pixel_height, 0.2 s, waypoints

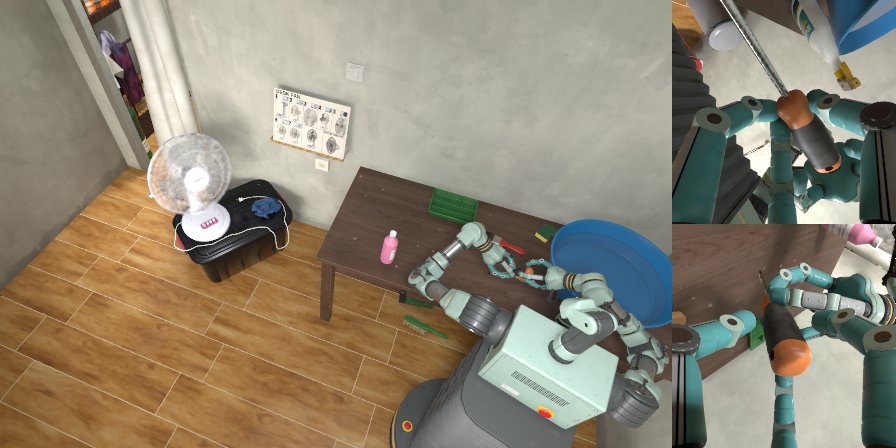R 801 1319 815, -56 61 57, -39 -79 46, 54, tips 0 -35 146, 30 17 147, -30 18 146. L 764 1367 839, 71 52 -47, 59 -8 80, 16, tips 0 29 146, 10 -6 144, -4 -6 146. Base. Camera 1614, 3 79 62, 100 -4 0

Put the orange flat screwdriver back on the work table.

R531272313500500500501t500500500i501501500m500500500 L510273248500500500485t500477490i488513491m510517490
